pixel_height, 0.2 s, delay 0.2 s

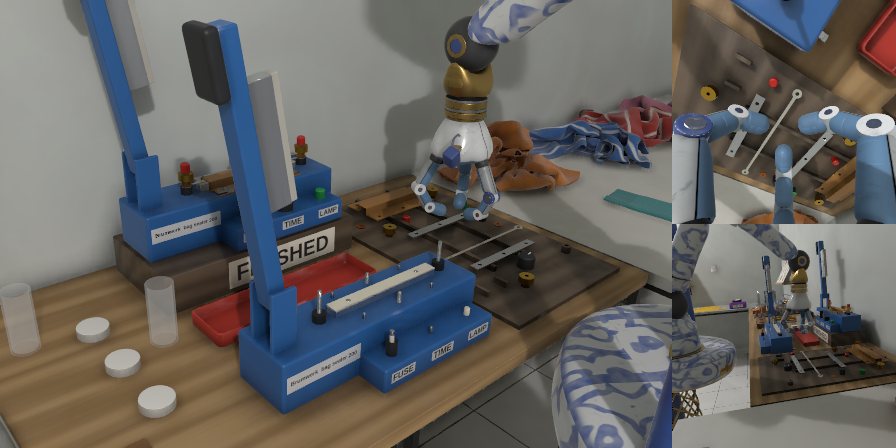R 194 425 935, 1 100 -5, -65 4 76, 32, tips 0 -24 132, 20 12 133, -21 12 133. Base. Camera 528, 1 43 90, 100 -3 0

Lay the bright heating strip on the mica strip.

R478217065505501501501t500501500i500500500m499501500 B500500500
